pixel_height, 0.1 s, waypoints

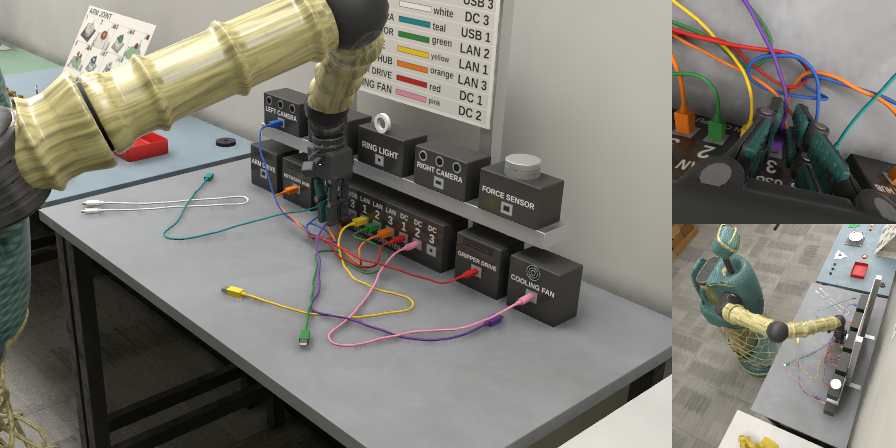R 4 695 1673, 7 100 6, -64 0 77, 15. Camera 751, 1 39 92, 100 -1 0

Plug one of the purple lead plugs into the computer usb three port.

R334211056500500500485
